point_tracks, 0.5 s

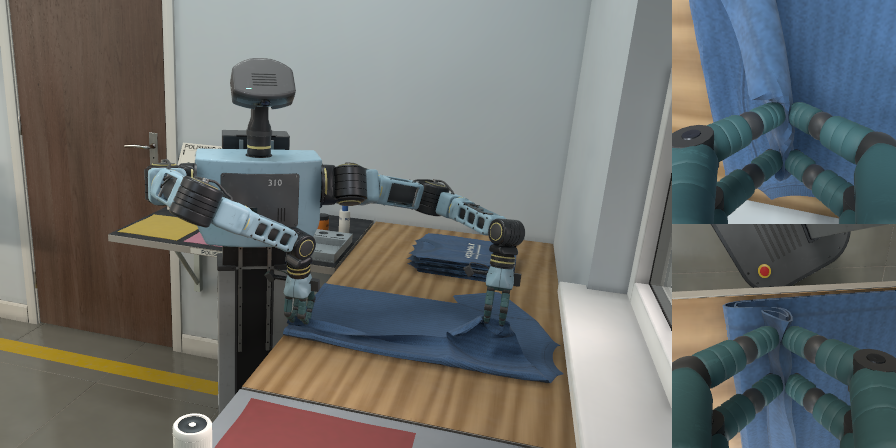R -93 244 1675, 0 89 45, 29 -43 85, 1, tips 19 -10 129, 19 7 128, -19 7 128, -19 -8 129. L 397 239 1603, -11 99 9, 27 -6 96, 0, tips 19 9 129, 19 -7 128, -19 -8 129, -19 8 128. Base. Camera 779, 5 -95 -30
0: (298.1, 277.1, 1.621)
1: (298.0, 318.5, 1.666)
2: (300.6, 314.0, 1.684)
3: (0.019, -0.010, 0.129)
4: (0.019, 0.007, 0.128)
5: (-0.019, 0.007, 0.128)
6: (-0.019, -0.008, 0.129)
10: (500.0, 271.3, 1.592)
11: (493.7, 317.6, 1.612)
12: (493.5, 319.2, 1.593)
13: (0.019, 0.009, 0.129)
14: (0.019, -0.007, 0.128)
15: (-0.019, -0.008, 0.129)
16: (-0.019, 0.008, 0.128)
base: (0.000, 0.000, 0.000)

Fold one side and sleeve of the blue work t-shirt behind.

0: (299.0, 280.7, 1.632)
1: (299.2, 321.3, 1.679)
2: (301.7, 317.0, 1.696)
3: (0.019, 0.008, 0.119)
4: (0.019, -0.020, 0.111)
5: (-0.019, -0.019, 0.111)
6: (-0.019, 0.020, 0.110)
10: (498.1, 283.0, 1.639)
11: (492.2, 328.2, 1.656)
12: (492.0, 329.7, 1.637)
13: (0.019, -0.009, 0.119)
14: (0.019, 0.020, 0.111)
15: (-0.019, 0.020, 0.110)
16: (-0.019, -0.020, 0.110)
